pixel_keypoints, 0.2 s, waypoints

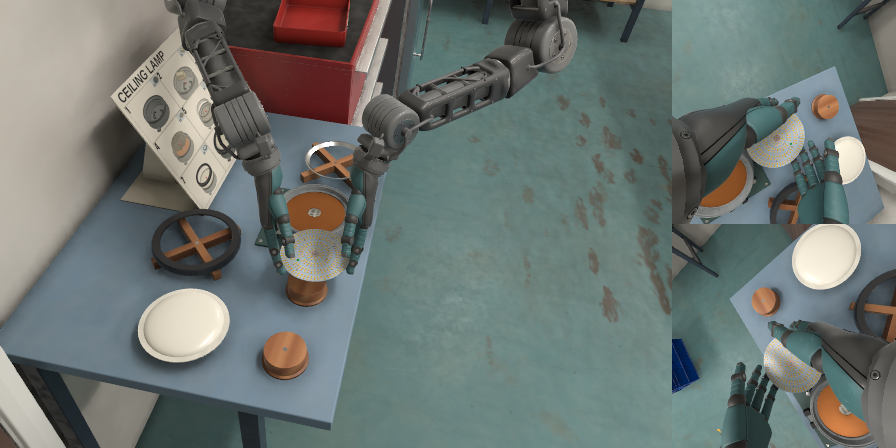R -36 9 967, 84 43 32, -52 81 27, 41, tips 68 88 87, 33 138 103, 6 149 108, -22 141 102. L -33 9 970, -88 44 16, -47 -80 -37, 41, tips 69 -88 86, 34 -138 103, 6 -149 107, -22 -140 103. Base. Camera 825, 5 -72 -69

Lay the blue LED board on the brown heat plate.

R420425532488459518470498521t500500500i500500500m500500500r500501496 L542441509473459522487499517t500500500i500501499m500502502r500501502 B500500500
